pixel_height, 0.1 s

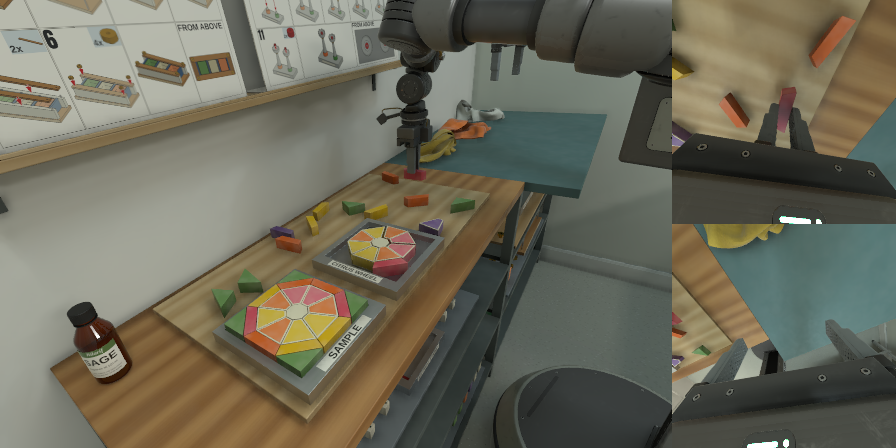R 486 146 1113, 0 100 0, 77 0 63, 110. L 181 339 920, 0 100 0, 56 0 83, 17. Base. Camera 420, -5 47 88, 100 10 0

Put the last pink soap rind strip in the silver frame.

R505072274 L407169090500487500497 B500500500
